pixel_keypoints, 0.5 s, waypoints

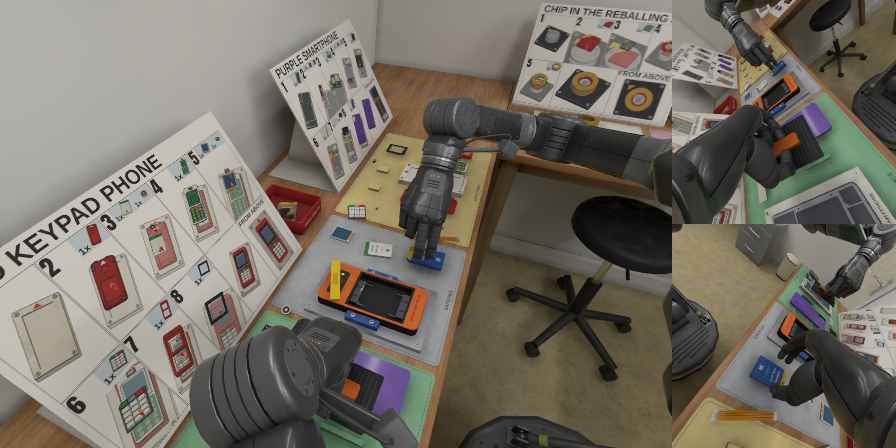R 167 35 693, -1 76 65, -38 60 -70, 40, tips 15 19 124, 24 74 126, 6 74 126, -10 40 66, -22 39 60. L 1 202 471, 1 74 67, -41 62 -68, 7, tips 17 -31 107, 18 -61 108, 6 -45 65, -10 -43 58, -22 -41 53. Base. Camera 1358, -1 -75 -67

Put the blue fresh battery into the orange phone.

R599463524591527517585555524t500500500m500500500r500500499l500500500 L499662500496752505503730495t500498499i500505497m500500500r500500500l500500500 B500500500
